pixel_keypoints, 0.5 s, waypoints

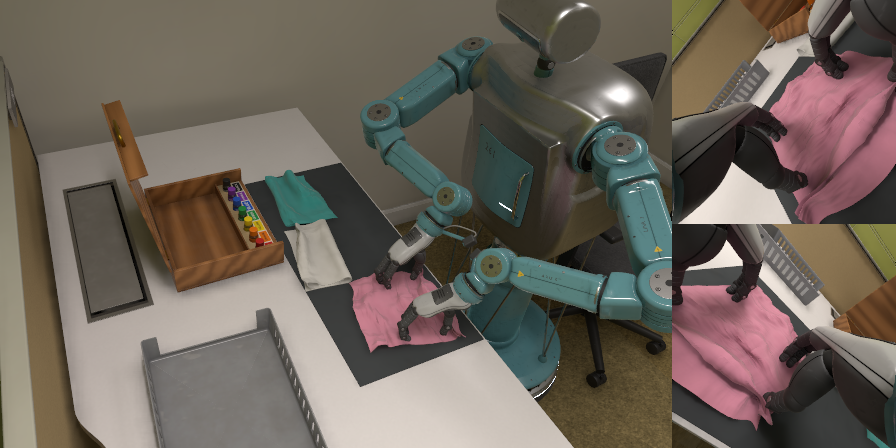R 146 126 1309, -7 75 66, -90 23 -36, 54, tips 15 12 124, 21 81 125, 4 82 125. L 186 224 1199, -6 77 63, 99 -4 15, 64, tips 15 -7 124, 21 -86 126, 4 -86 125. Base. Camera 955, 5 -76 -65

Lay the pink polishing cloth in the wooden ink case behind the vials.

R570525501575577500550588503t500506500i500495500m500495500 L597600502603658501572661503t501494500i500505500m500505500 B500500500
